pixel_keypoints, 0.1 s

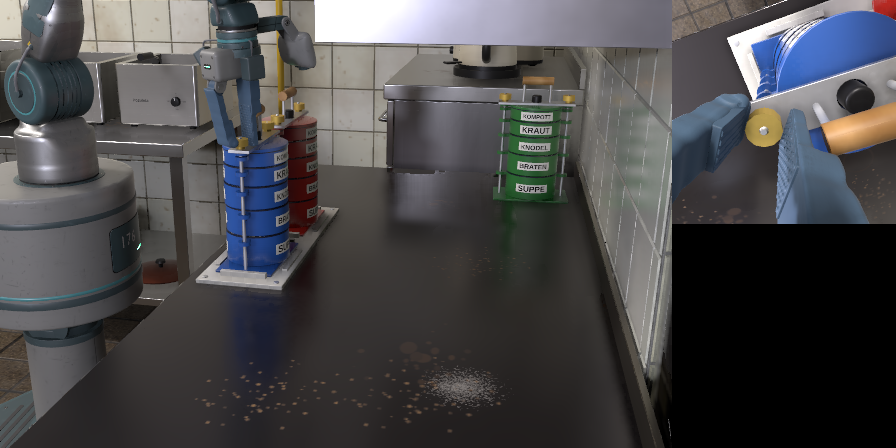R -144 -139 1269, 5 93 36, 74 -28 62, 26. Base. Camera 505, 0 -95 -32

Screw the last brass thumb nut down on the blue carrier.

R404260500406373506415369494 B500500500
